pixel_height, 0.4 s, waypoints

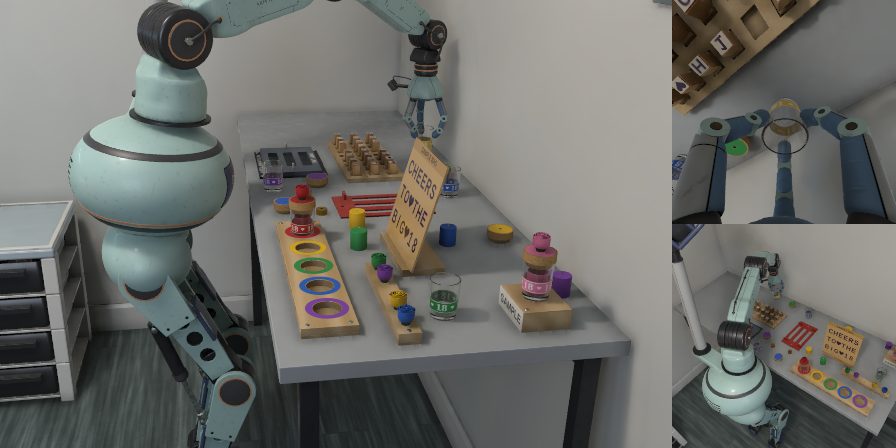R 232 513 1960, 1 100 0, 83 0 56, 42, tips 0 -27 146, 25 15 146, -26 16 146. Base. Camera 594, 0 37 93, 100 -1 0

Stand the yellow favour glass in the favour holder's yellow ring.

R419121126500500500485t500516493i481489492m521487491 B500500500
